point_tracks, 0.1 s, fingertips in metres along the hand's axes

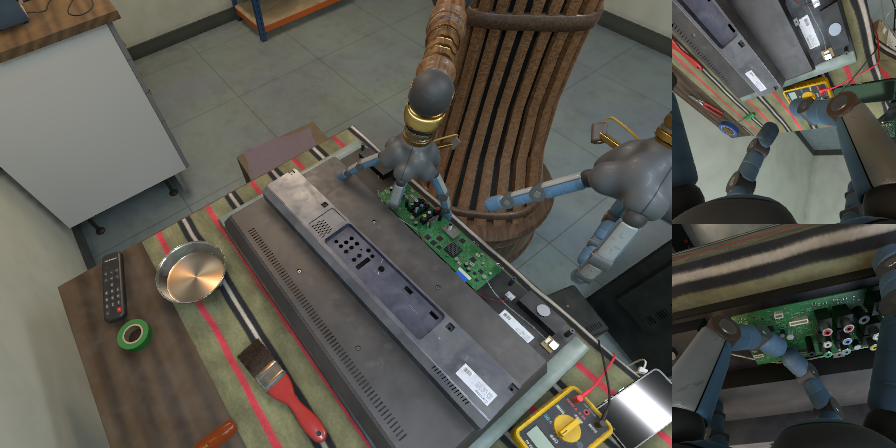R 144 -59 927, -10 63 77, -37 70 -62, 2, tips 0 -10 163, 121 -2 174, 0 11 163, -140 0 162. L 342 55 535, -19 77 61, 61 -39 69, 25, tips 0 22 179, 146 0 158, 0 -23 179, -146 0 158. Camera 775, -6 -56 -83
0: (408.3, 159.9, 0.835)
1: (397.2, 195.1, 0.934)
2: (394.7, 201.1, 0.921)
3 thumb: (0.000, -0.010, 0.163)
4 index: (0.121, -0.002, 0.174)
5 middle: (0.000, 0.011, 0.163)
6 ring: (-0.140, 0.000, 0.162)
10: (643.9, 191.1, 0.462)
11: (588.1, 255.8, 0.551)
12: (582.6, 271.2, 0.519)
13 thumb: (0.000, 0.022, 0.179)
14 index: (0.146, 0.000, 0.158)
15 middle: (0.000, -0.023, 0.179)
16 ring: (-0.146, 0.000, 0.158)

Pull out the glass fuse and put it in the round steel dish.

0: (407.5, 158.9, 0.834)
1: (396.8, 194.7, 0.932)
2: (394.5, 200.2, 0.920)
3 thumb: (0.000, 0.005, 0.149)
4 index: (0.116, 0.000, 0.177)
5 middle: (0.000, -0.010, 0.144)
6 ring: (-0.133, 0.000, 0.167)
10: (644.1, 191.0, 0.462)
11: (588.2, 255.8, 0.551)
12: (582.7, 271.1, 0.519)
13 thumb: (0.000, 0.022, 0.178)
14 index: (0.145, 0.000, 0.158)
16 ring: (-0.145, 0.000, 0.158)
